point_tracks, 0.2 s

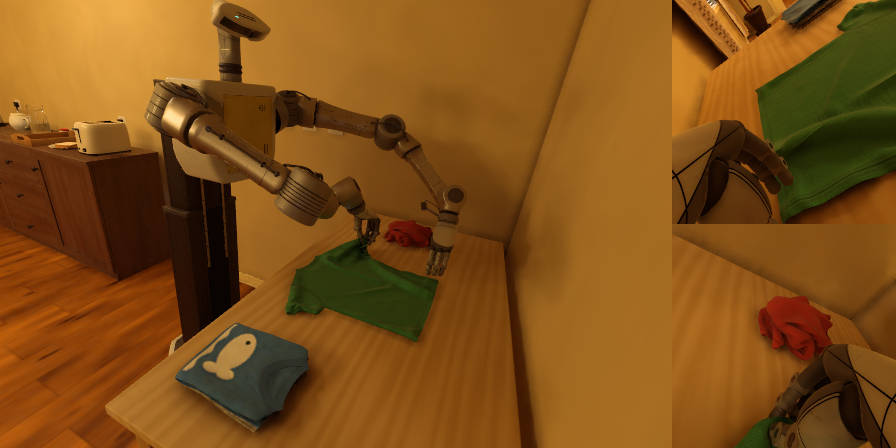R 100 59 1134, -8 92 39, 83 -16 53, 0, tips 19 50 131, 24 64 135, 6 61 134, -11 58 132. L 320 138 1019, -6 89 46, 34 -41 84, 46, tips 14 -21 134, 25 -83 135, 7 -83 135, -11 -82 131. Base. Camera 1313, 8 -92 -39
0: (366.1, 208.4, 1.087)
1: (360.1, 239.4, 1.129)
2: (364.4, 238.4, 1.139)
3: (0.019, 0.050, 0.131)
4: (0.024, 0.064, 0.135)
5: (0.006, 0.061, 0.134)
6: (-0.011, 0.058, 0.132)
10: (439.2, 233.1, 0.964)
11: (432.3, 259.6, 1.047)
12: (430.7, 270.1, 0.991)
13: (0.014, -0.021, 0.134)
14: (0.025, -0.083, 0.135)
15: (0.007, -0.083, 0.135)
16: (-0.011, -0.082, 0.131)
base: (0.000, 0.000, 0.000)

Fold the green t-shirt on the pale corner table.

0: (366.0, 208.4, 1.087)
1: (360.1, 239.3, 1.129)
2: (364.3, 238.3, 1.140)
3: (0.021, 0.070, 0.121)
4: (0.022, 0.046, 0.128)
5: (0.006, 0.055, 0.131)
6: (-0.011, 0.059, 0.132)
10: (439.1, 236.7, 0.966)
11: (432.4, 265.4, 1.038)
12: (430.6, 273.8, 0.987)
13: (0.014, -0.023, 0.134)
14: (0.025, -0.077, 0.135)
15: (0.007, -0.079, 0.135)
16: (-0.011, -0.078, 0.131)
